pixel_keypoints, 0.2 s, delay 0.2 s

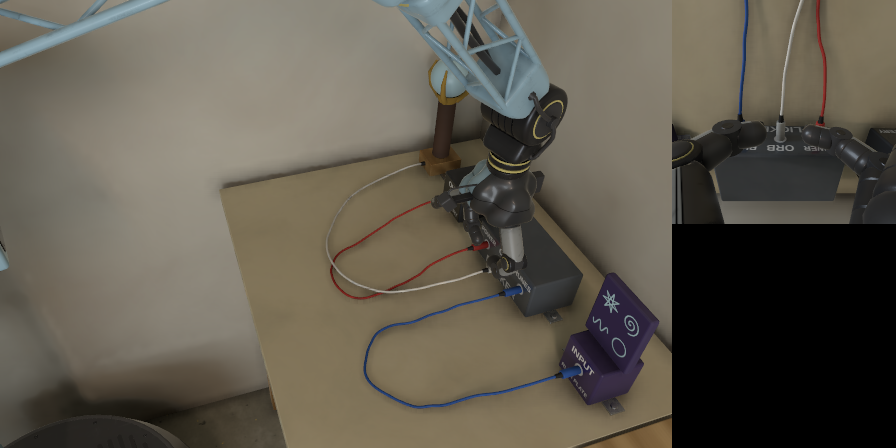R 242 48 958, -1 73 68, -29 -66 70, 35, tips 0 -30 158, 30 125 156, 0 29 160, -30 125 156. Base. Camera 757, -1 -74 -67

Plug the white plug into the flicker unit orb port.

R650386418647503419628465428t500496500i500500500m500503500r500500501 B500500500
